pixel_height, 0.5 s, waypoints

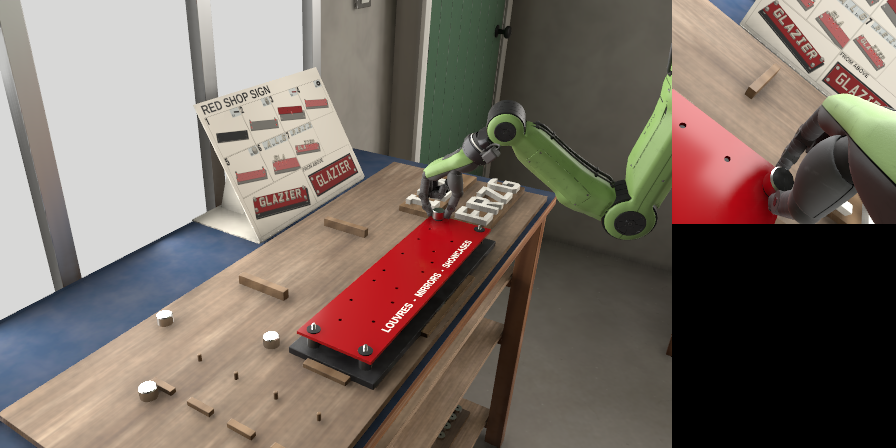R 212 512 1068, 0 100 0, -89 0 46, 8, tips 12 31 124, 17 63 125, 7 45 70, -10 41 62. Base. Camera 579, 0 45 89, 100 -1 0

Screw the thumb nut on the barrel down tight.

R438210067500500500507t498496499i502505500m500500499r500500500 B500500500
